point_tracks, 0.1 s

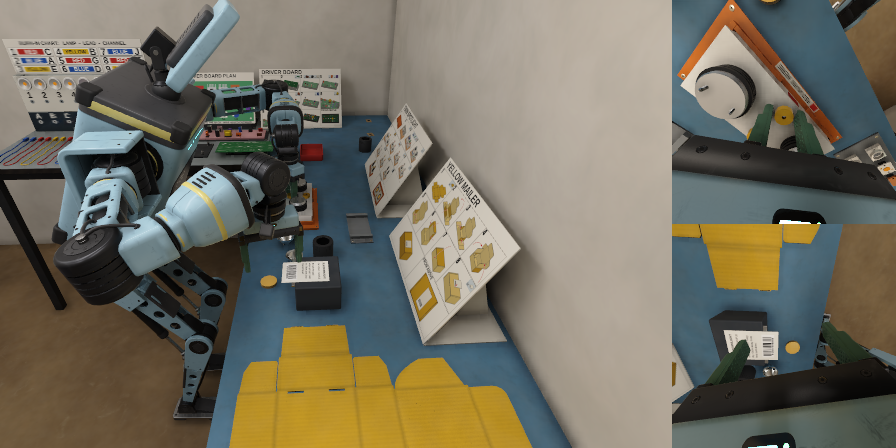R -136 80 847, -2 84 54, -94 16 -29, 102. L -154 -101 1322, -1 83 55, -64 -43 64, 31. Base. Camera 700, 1 -84 -55
0: (268.2, 212.5, 0.782)
1: (299.5, 254.4, 0.865)
2: (244.1, 265.1, 0.830)
10: (287.5, 160.7, 1.256)
11: (285.4, 190.5, 1.338)
12: (293.8, 196.1, 1.306)
base: (0.000, 0.000, 0.000)

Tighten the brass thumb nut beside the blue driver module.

0: (268.2, 212.4, 0.782)
1: (299.5, 254.3, 0.865)
2: (244.1, 265.0, 0.830)
10: (287.3, 160.7, 1.255)
11: (286.7, 192.7, 1.325)
12: (291.9, 193.9, 1.318)
